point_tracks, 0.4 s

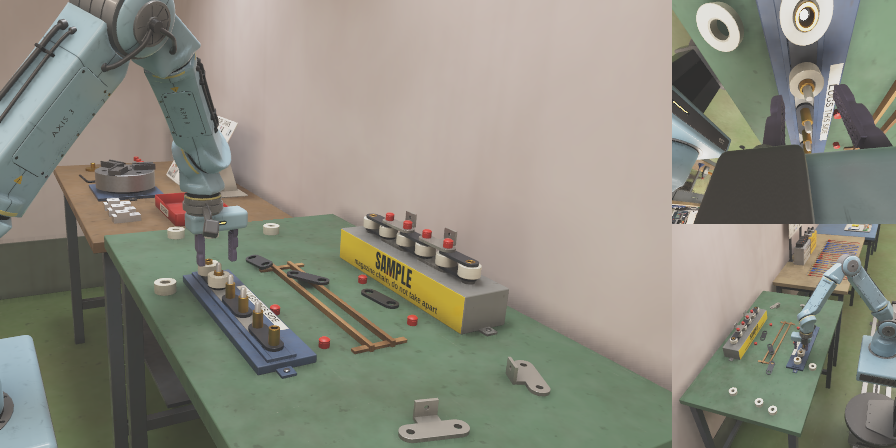R -237 62 1098, -4 96 29, 84 -12 52, 49. Base. Camera 454, 5 -96 -28
0: (201.8, 192.6, 1.063)
1: (184.4, 260.4, 1.080)
2: (221.1, 254.6, 1.116)
base: (0.000, 0.000, 0.000)

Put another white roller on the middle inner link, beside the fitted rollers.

0: (183.7, 188.2, 1.062)
1: (168.1, 257.6, 1.072)
2: (201.6, 249.0, 1.122)
